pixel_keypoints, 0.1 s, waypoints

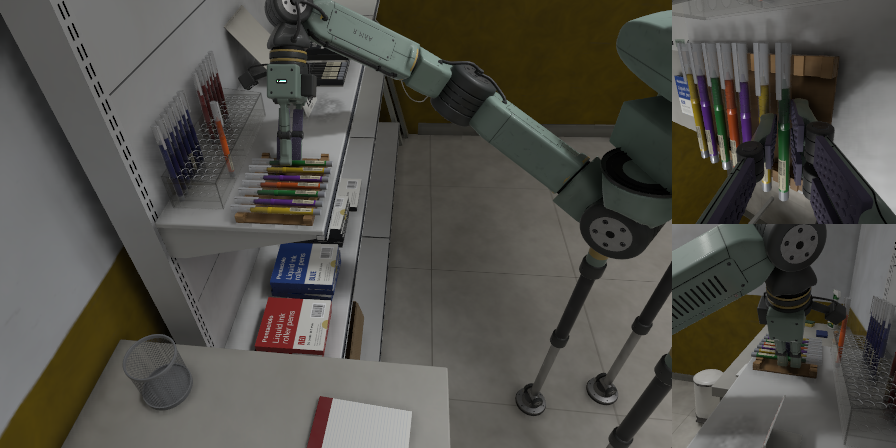R -85 -121 835, -2 98 19, 15 -18 97, 12. Base. Camera 728, -7 -73 -68

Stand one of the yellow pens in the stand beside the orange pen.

R451290500450396503453394497 B500500500
